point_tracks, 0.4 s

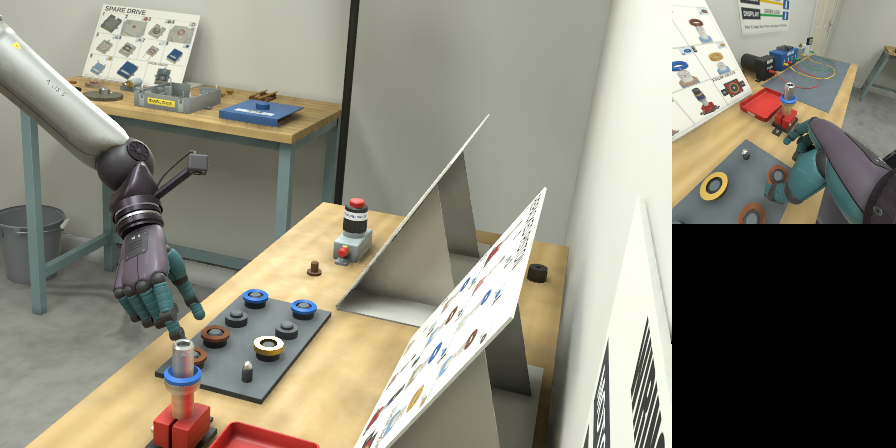R -188 128 972, 45 86 25, -8 32 -95, 44, tips 15 6 125, 15 87 126, 7 43 74, -10 40 66, -21 39 60. Base. Camera 536, 8 -94 -34
0: (139.9, 243.4, 0.942)
1: (194.2, 312.8, 1.003)
2: (181.0, 335.0, 0.942)
3: (0.015, 0.006, 0.125)
4: (0.015, 0.087, 0.126)
5: (0.007, 0.043, 0.074)
6: (-0.010, 0.040, 0.066)
7: (-0.021, 0.039, 0.060)
base: (0.000, 0.000, 0.000)

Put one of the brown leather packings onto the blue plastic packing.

0: (140.0, 256.6, 0.954)
1: (193.5, 324.1, 1.015)
2: (180.5, 347.1, 0.954)
3: (0.015, 0.005, 0.124)
